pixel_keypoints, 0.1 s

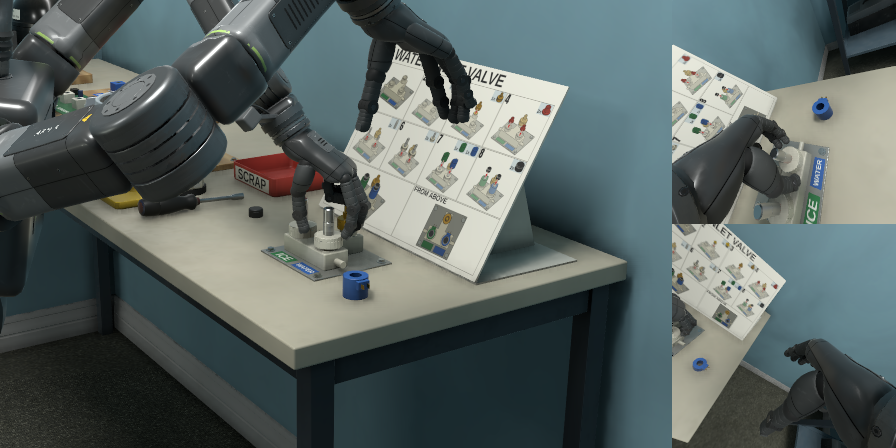R 82 -124 1286, -1 95 31, 85 -16 50, 96, tips 15 -12 123, 21 106 124, 4 106 125, -13 107 122, -28 104 102. L -14 3 1601, -1 95 31, -96 -10 25, 49, tips 15 -15 125, 23 -78 125, 6 -78 125, -10 -40 66, -21 -39 59. Camera 564, 1 -95 -31

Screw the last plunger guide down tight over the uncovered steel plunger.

R572182500527347500610330500 L490382499467504492511503507t500500500i500500500m500500500r500500500l500500500
